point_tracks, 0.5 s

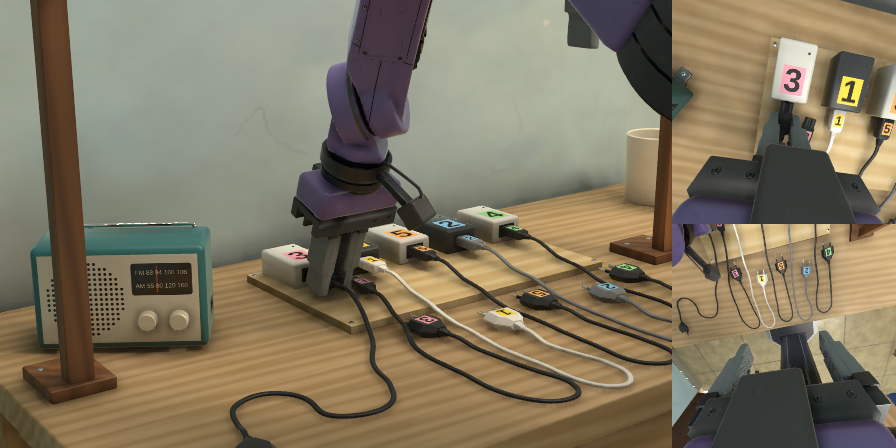R 254 -170 981, 1 96 27, 83 -16 53, 94. L -7 55 1163, -18 83 53, 82 -16 54, 17. Camera 393, -1 -96 -27
0: (633.3, -114.5, 0.949)
1: (578.4, 32.8, 0.951)
2: (669.0, 24.3, 1.012)
10: (350.3, 177.7, 1.100)
11: (342.8, 272.7, 1.173)
12: (313.6, 279.4, 1.153)

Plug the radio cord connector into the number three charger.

0: (633.2, -114.5, 0.949)
1: (578.3, 32.9, 0.951)
2: (668.9, 24.4, 1.012)
10: (343.4, 176.0, 1.109)
11: (329.9, 271.9, 1.178)
12: (314.0, 275.5, 1.167)
